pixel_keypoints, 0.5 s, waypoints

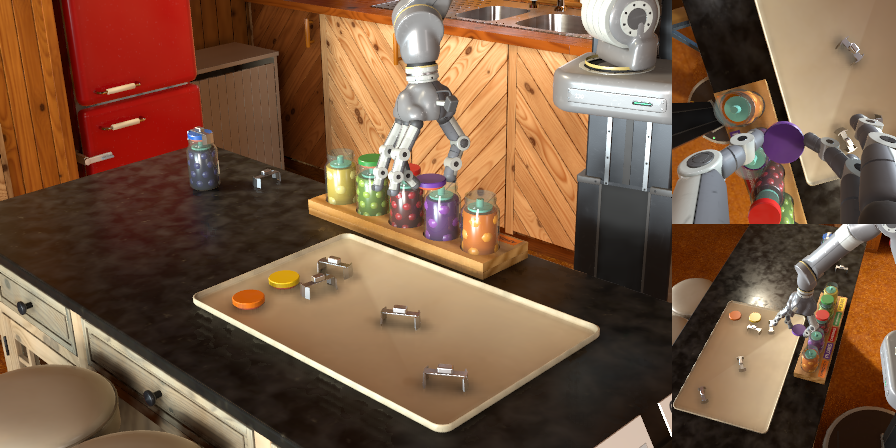R 178 -92 1851, 11 97 22, -91 19 -36, 51, tips 0 -39 176, 30 95 177, 0 36 178, -30 98 175. Base. Camera 816, -5 -92 -38

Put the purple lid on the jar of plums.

R598316535616403535593412536t500514497i500500500m500479495r500500500 B500500500
